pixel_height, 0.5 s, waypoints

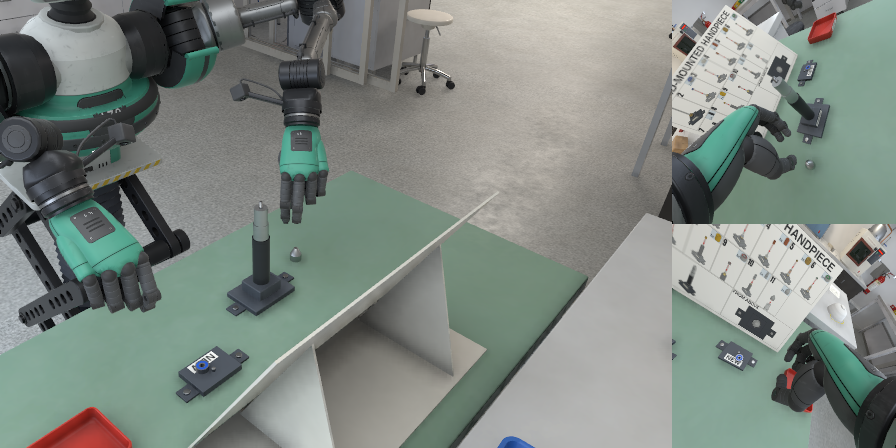R -221 504 569, 7 100 3, 77 -3 -64, 11, tips 17 28 106, 18 66 107, 6 43 75, -9 40 66, -21 39 60. L -42 539 861, -1 100 0, -9 0 100, 29, tips 15 -25 124, 24 -70 125, 7 -69 125, -10 -40 66, -22 -39 60. Base. Camera 656, 3 55 84, 100 -6 0

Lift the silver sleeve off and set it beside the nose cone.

R131301152500500500501t500500500i500500500m500500500r500500500l500500500 L273172212499523500501t500500500i500499500m500500499r500500500l500500500 B500500500
